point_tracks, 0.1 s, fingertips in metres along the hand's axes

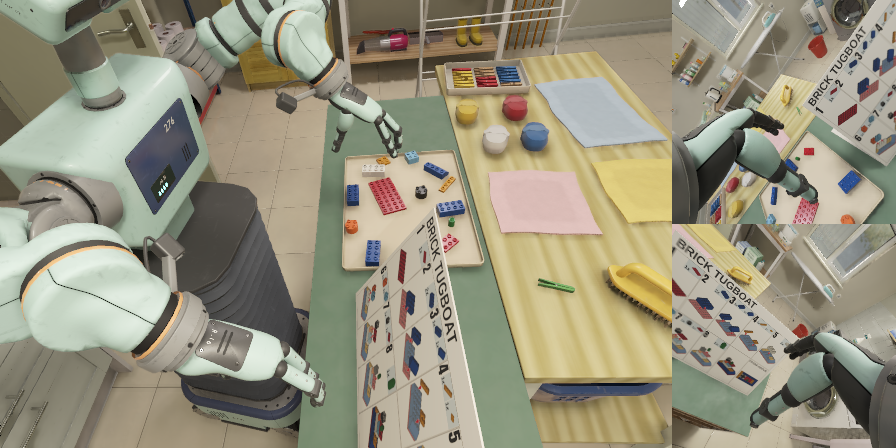R -67 161 401, 11 66 74, 97 9 -22, 81, tips 13 -10 103, 18 89 104, 3 90 105. L 48 -126 656, 9 64 76, -97 -10 20, 81, tips 13 10 103, 18 -89 104, 3 -90 105. Base. Camera 748, -11 -67 -74
0: (235.2, 324.7, 0.312)
1: (225.3, 370.9, 0.412)
2: (316.7, 388.6, 0.390)
3 thumb: (0.013, -0.010, 0.103)
4 index: (0.018, 0.089, 0.104)
5 middle: (0.003, 0.090, 0.105)
10: (361.1, 82.6, 0.565)
11: (334.7, 146.2, 0.666)
12: (393.9, 150.0, 0.646)
13 thumb: (0.013, 0.010, 0.103)
14 index: (0.018, -0.089, 0.104)
15 middle: (0.003, -0.090, 0.105)
base: (0.000, 0.000, 0.000)

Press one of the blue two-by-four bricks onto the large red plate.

0: (235.7, 325.0, 0.312)
1: (225.7, 371.1, 0.412)
2: (317.1, 388.8, 0.390)
10: (360.9, 91.1, 0.590)
11: (335.3, 151.4, 0.691)
12: (392.4, 154.6, 0.672)
